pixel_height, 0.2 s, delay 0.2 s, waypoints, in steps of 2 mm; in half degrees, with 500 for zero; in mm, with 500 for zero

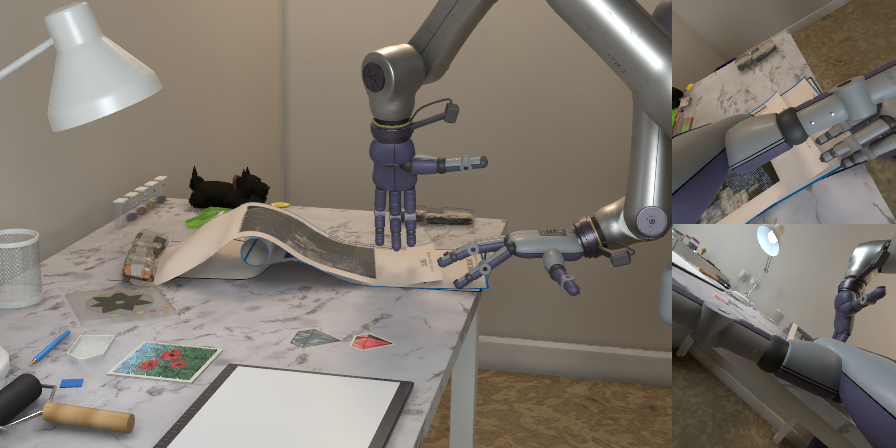R 252 567 1620, -47 88 2, -88 -47 6, 106, tips 134 1 35, 29 123 134, 5 158 122, -21 151 116. L 106 468 1653, 2 88 -47, -2 -47 -88, 104, tips 134 -1 35, 31 -135 128, 6 -110 138, -20 -139 124. Camera 1284, 0 26 96, 100 0 0

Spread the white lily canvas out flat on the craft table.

R501304355501499495500t500500500i499492504m500499500r500500500 L405244398500500500501t499501500i500500500m500500500r500500500
